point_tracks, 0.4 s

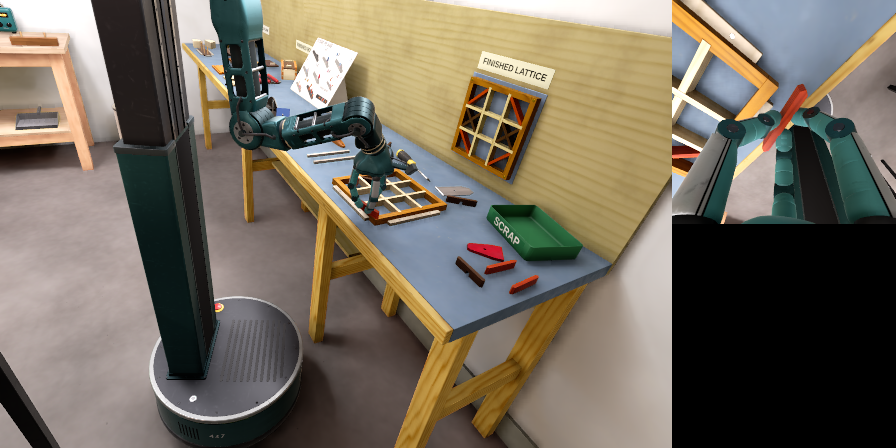R 79 -52 948, -10 84 54, -77 27 -57, 14, tips 0 -12 154, 14 8 155, -14 8 155. Base. Camera 1393, 10 -83 -55
0: (373.3, 159.2, 0.884)
1: (370.6, 201.2, 0.958)
2: (361.1, 204.4, 0.939)
3: (0.000, -0.012, 0.154)
4: (0.014, 0.008, 0.155)
5: (-0.014, 0.008, 0.155)
base: (0.000, 0.000, 0.000)

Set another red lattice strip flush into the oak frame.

0: (388.1, 151.6, 0.928)
1: (381.1, 192.6, 0.999)
2: (378.8, 195.6, 0.983)
3: (0.000, 0.003, 0.148)
4: (0.003, 0.002, 0.149)
5: (-0.002, 0.002, 0.149)
